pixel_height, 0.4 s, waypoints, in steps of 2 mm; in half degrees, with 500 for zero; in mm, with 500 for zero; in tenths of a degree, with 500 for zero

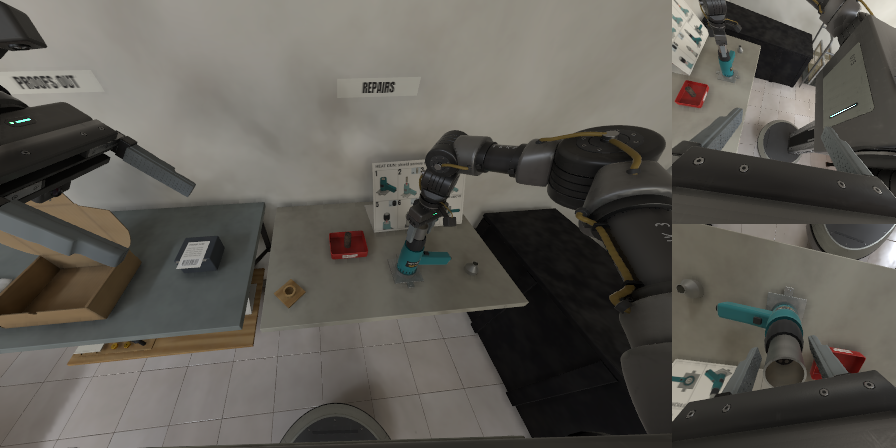R 267 532 489, 0 100 1, -87 0 -49, 67. L -195 159 177, 74 67 -8, 1 -13 -99, 110. Base. Camera 1502, 0 71 71, 100 0 0

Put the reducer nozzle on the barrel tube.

R431216524502490500500 L151211672 B500500500
